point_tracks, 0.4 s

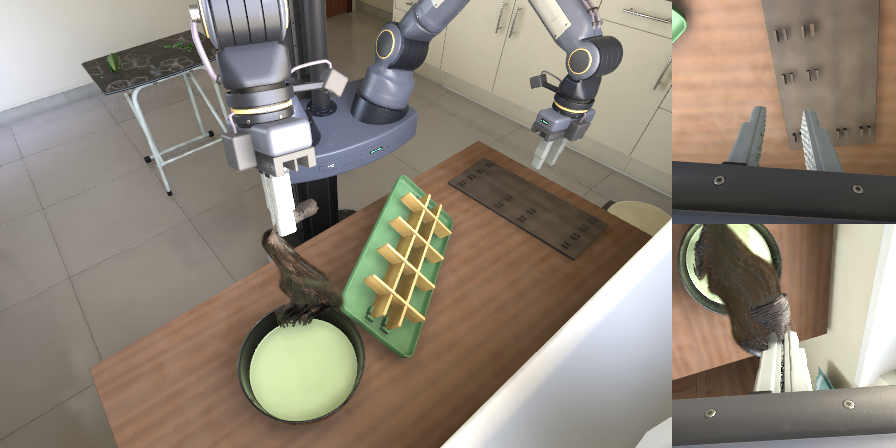R -61 -2 478, 12 90 42, 57 29 -77, 1. L 453 -138 890, -4 71 70, 91 -27 33, 30. Base. Camera 748, -4 -69 -72
0: (263.3, 118.1, 0.428)
1: (278.7, 219.2, 0.486)
2: (286.9, 224.2, 0.470)
10: (567.5, 109.4, 0.807)
11: (551.7, 157.0, 0.899)
12: (534.7, 162.0, 0.882)
base: (0.000, 0.000, 0.000)

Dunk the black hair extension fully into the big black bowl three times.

0: (263.0, 116.9, 0.427)
1: (278.2, 218.6, 0.485)
2: (286.3, 223.4, 0.469)
10: (539.5, 114.5, 0.766)
11: (519.9, 165.9, 0.855)
12: (499.4, 165.8, 0.842)
